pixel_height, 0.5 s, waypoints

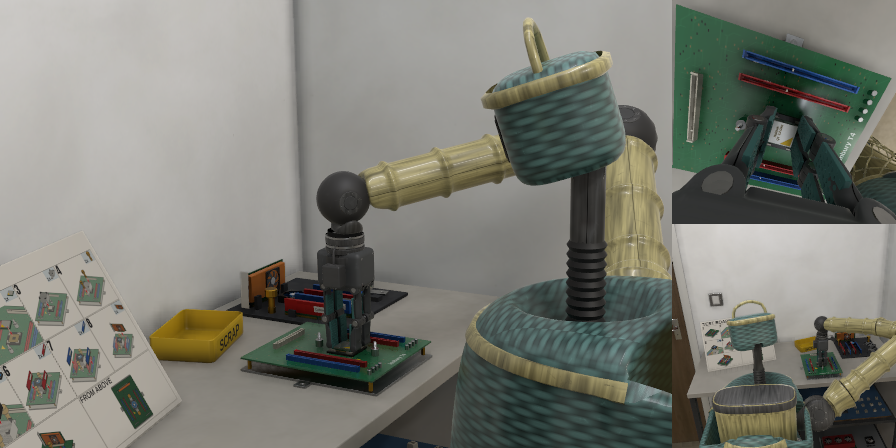R 3 591 1759, 1 100 0, 86 -1 -51, 31. Base. Camera 642, -1 22 97, 100 3 0

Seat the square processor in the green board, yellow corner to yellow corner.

R348334051500500500515 B500500500
